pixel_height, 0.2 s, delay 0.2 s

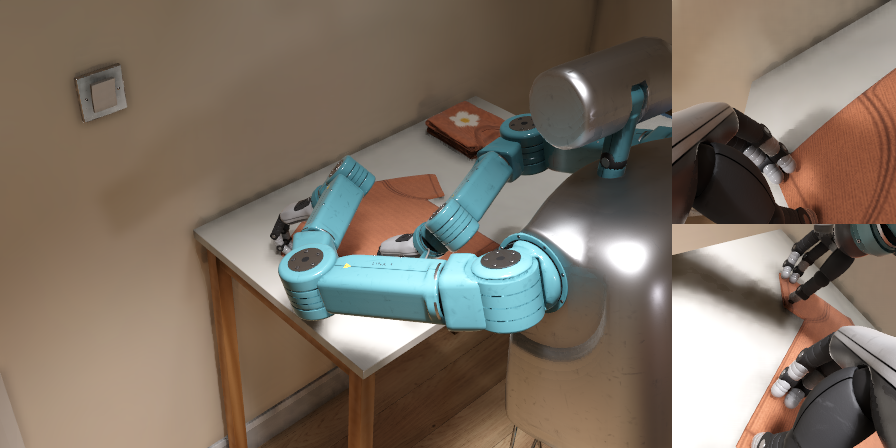R 112 1078 1229, 0 100 0, -66 0 75, 34, tips 15 22 124, 21 71 125, 4 72 125. L -68 1079 1342, 0 100 0, 94 0 -33, 35, tips 15 -22 125, 21 -72 125, 4 -72 125. Base. Camera 1097, 0 60 80, 100 0 0

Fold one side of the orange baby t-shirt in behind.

R396286016500500500501t500500500i500500500m500500500 L301248017500500500501t499500500i500500500m500500500 B500500500
